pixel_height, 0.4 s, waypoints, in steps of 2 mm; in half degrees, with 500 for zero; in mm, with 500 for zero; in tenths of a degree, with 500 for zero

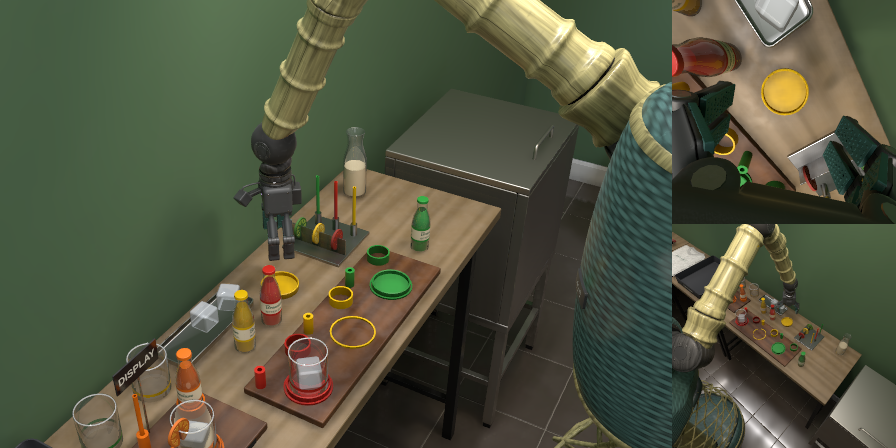R -119 980 1355, 0 100 -1, -17 0 98, 102. Base. Camera 1946, 0 57 82, 100 0 0

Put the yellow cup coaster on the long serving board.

R279277433501500500500 B500500500
